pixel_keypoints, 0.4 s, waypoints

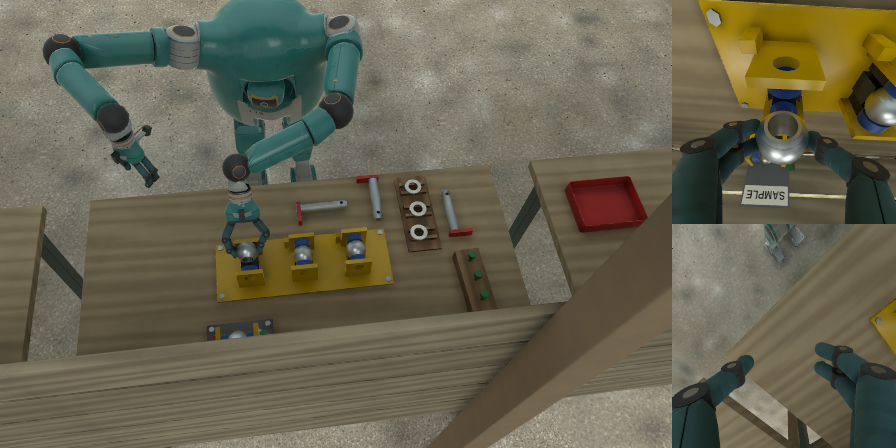R -539 -139 1622, -3 48 87, 83 49 -25, 66, tips 0 -42 146, 12 41 147, -12 41 147. L -239 68 1599, 5 90 44, 99 -9 8, 47, tips 0 31 145, 12 -33 146, -12 -33 146. Base. Camera 1558, 2 -49 -87

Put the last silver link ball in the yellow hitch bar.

R291384500291411501316435499t500500500i500500500m500501500 L407485518421543517403545518t500467486i500528492m500529491 B500500500
